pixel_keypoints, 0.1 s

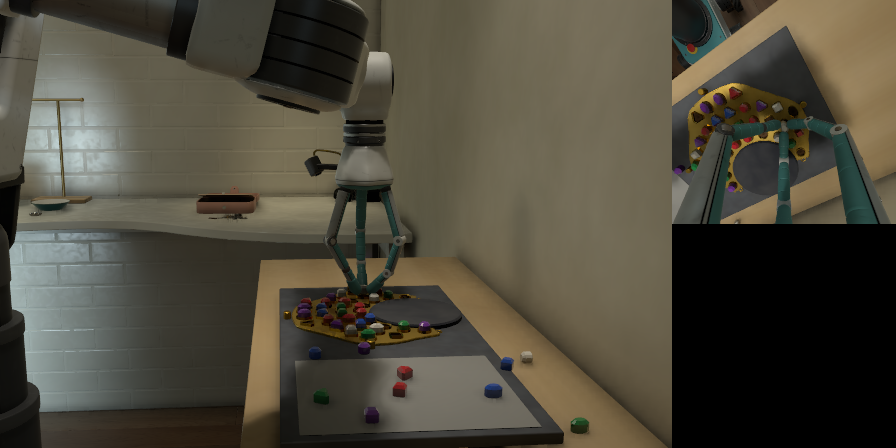R 40 89 1022, 0 98 17, 84 -10 54, 10, tips 0 -12 199, 11 5 199, -9 5 199. Base. Camera 301, 0 -98 -17

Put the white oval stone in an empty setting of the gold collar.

R527474501521597504532594499t500500499i499500500m500500499 B500500500
